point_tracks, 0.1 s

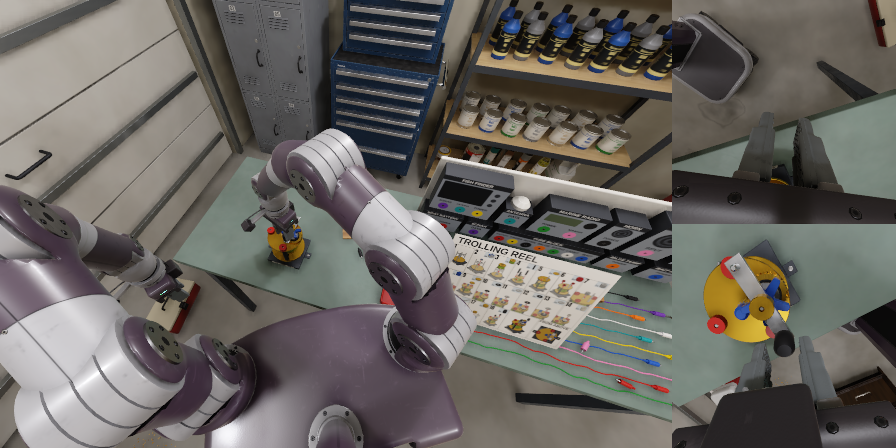R -158 26 779, -1 54 84, 79 52 -32, 30. L -410 178 663, -1 54 84, -67 -62 40, 22. Base. Camera 895, 0 -54 -84
0: (276.4, 208.7, 0.678)
1: (277.9, 227.2, 0.788)
2: (289.7, 235.8, 0.771)
10: (150.6, 273.8, 0.562)
11: (175.0, 285.0, 0.672)
12: (181.8, 296.7, 0.655)
base: (0.000, 0.000, 0.000)

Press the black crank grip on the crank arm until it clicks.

0: (276.9, 211.2, 0.689)
1: (278.3, 229.1, 0.799)
2: (289.9, 237.6, 0.783)
10: (150.6, 273.7, 0.563)
11: (175.0, 285.0, 0.672)
12: (181.8, 296.6, 0.656)
